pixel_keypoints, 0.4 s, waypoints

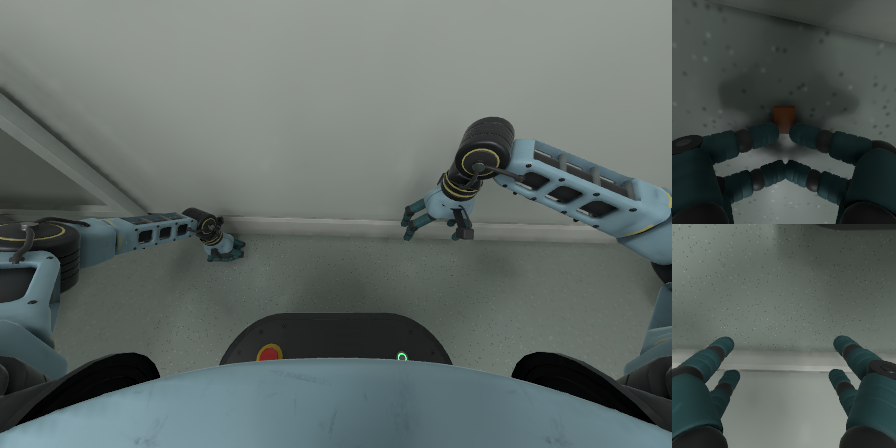R 215 11 510, 0 55 84, -100 0 0, 92, tips 19 -54 131, 19 54 131, -19 54 131, -19 -54 131. L -371 115 792, 0 54 84, 99 -12 8, 7, tips 18 11 109, 19 -12 109, -19 -4 108, -19 7 108. Base. Head 0 57. Camera 725, 0 -54 -84

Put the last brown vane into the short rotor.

R616454500619506500567506500t500500500i500500500m500500500r500500500 L377517467396542471391544472t500496497i500506496m500506496r500495496 E500500
